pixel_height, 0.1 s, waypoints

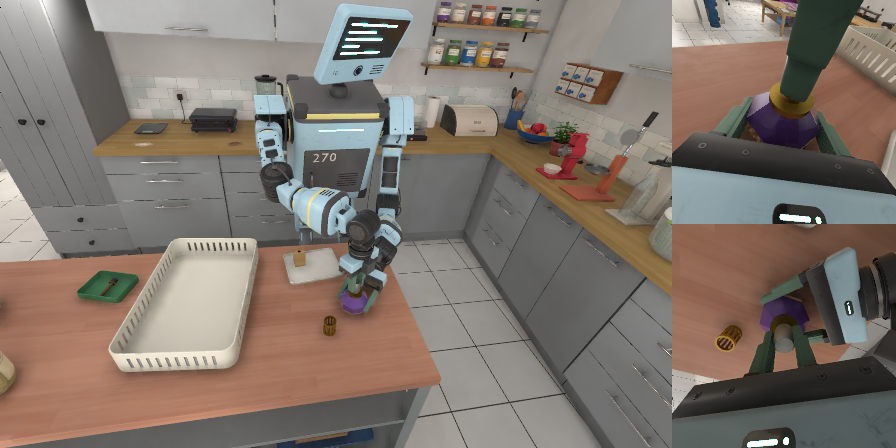R 97 649 637, 0 100 0, 72 0 70, 25. L 95 718 632, -49 37 -79, -85 0 53, 80. Base. Camera 744, 3 57 82, 100 -6 0

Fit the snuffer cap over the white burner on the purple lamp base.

R355284093500501500475 L352301026500501500490 B500500500
